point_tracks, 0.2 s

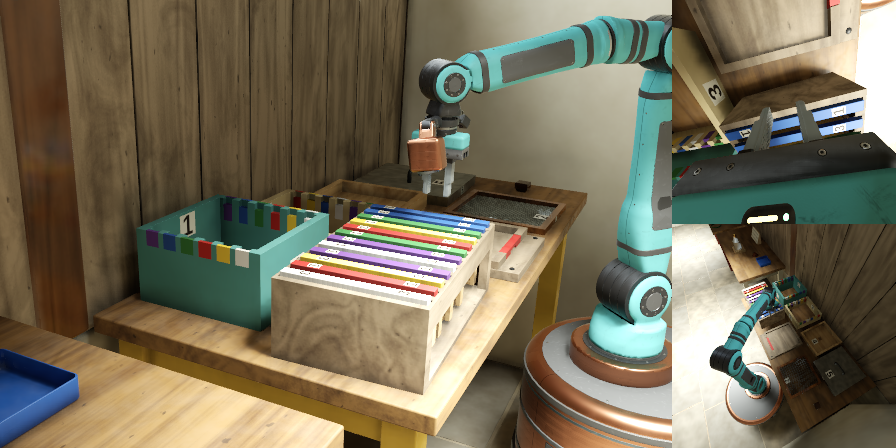R 212 -74 1525, -2 95 32, 89 17 -42, 34. Camera 609, 3 -95 -32
0: (440.0, 131.6, 1.486)
1: (423.9, 186.0, 1.536)
2: (448.2, 189.8, 1.514)

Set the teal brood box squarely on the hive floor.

0: (412.9, 130.3, 1.452)
1: (397.1, 186.1, 1.502)
2: (421.6, 189.9, 1.479)
